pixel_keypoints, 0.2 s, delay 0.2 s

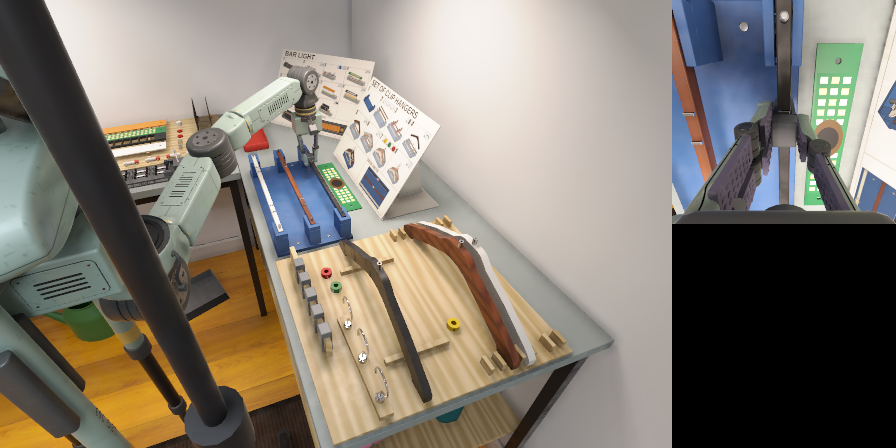R -84 -217 1215, 4 77 63, 95 -23 23, 21. Base. Camera 681, -3 -77 -63

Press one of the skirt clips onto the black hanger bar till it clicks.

R471346500470399501476397497 B500500500
